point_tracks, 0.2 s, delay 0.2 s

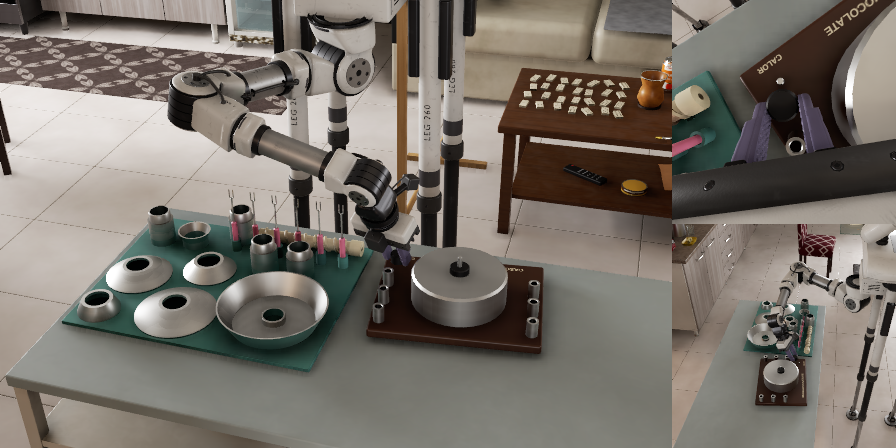R 113 58 1722, 27 57 77, 83 27 -49, 29. Base. Camera 1024, -4 -85 -53
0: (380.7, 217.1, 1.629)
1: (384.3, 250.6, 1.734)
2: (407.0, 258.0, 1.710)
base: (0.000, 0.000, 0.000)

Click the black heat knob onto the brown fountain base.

0: (380.7, 220.2, 1.633)
1: (391.1, 255.7, 1.730)
2: (400.3, 258.7, 1.721)
